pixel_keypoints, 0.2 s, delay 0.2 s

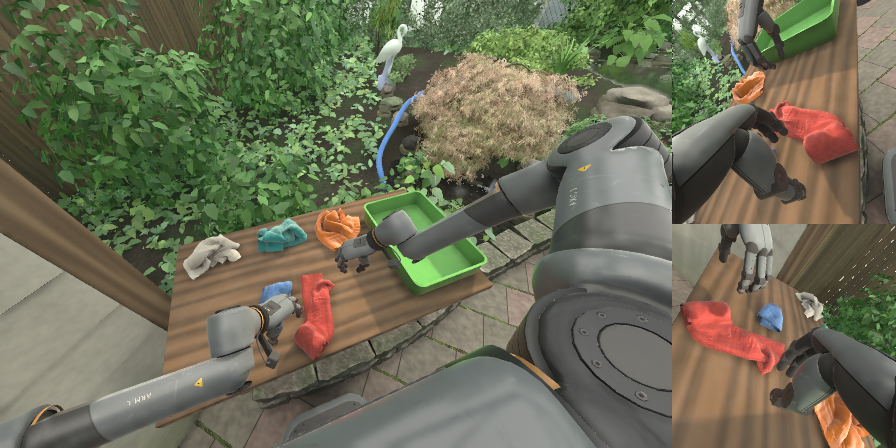R 52 141 711, 0 68 73, -99 -10 10, 27, tips 17 26 123, 26 69 124, 6 70 125, -15 70 121. L -136 275 603, -5 72 69, -48 59 -65, 73, tips 17 -2 124, 28 -92 125, 6 -91 125, -17 -92 121. Base. Camera 746, 0 -68 -73

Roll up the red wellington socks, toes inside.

R501540507506572512495574501t500500500i500498500m500498500r500498500 L463627514453682509477634514t500506500i500495500m500495500r500495500 B500500500
